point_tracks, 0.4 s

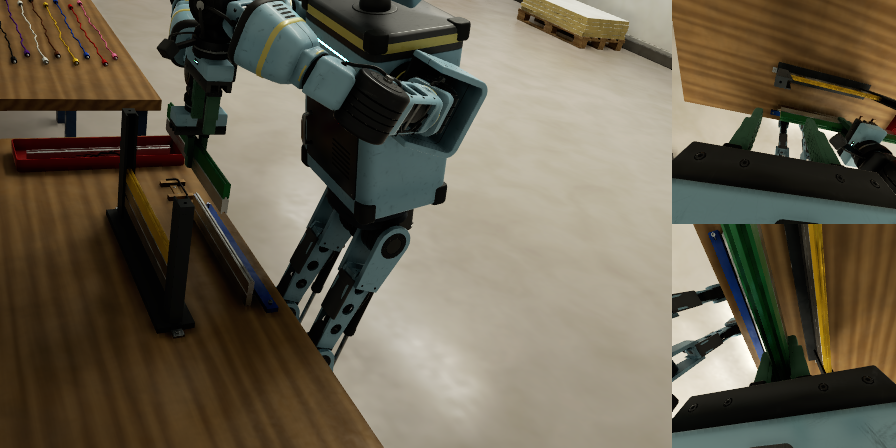R -312 -139 1500, -20 85 49, -87 8 -49, 14. L -239 -188 1225, -21 85 49, -46 -53 72, 58. Base. Camera 946, 20 -85 -49
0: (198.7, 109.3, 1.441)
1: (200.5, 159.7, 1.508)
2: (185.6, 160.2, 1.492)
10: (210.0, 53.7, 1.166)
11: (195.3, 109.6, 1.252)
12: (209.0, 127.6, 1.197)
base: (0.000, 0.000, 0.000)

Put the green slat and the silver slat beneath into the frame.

0: (173.6, 82.8, 1.384)
1: (173.9, 136.5, 1.448)
2: (164.6, 136.8, 1.439)
10: (209.6, 54.3, 1.166)
11: (195.0, 110.2, 1.253)
12: (208.8, 128.2, 1.197)
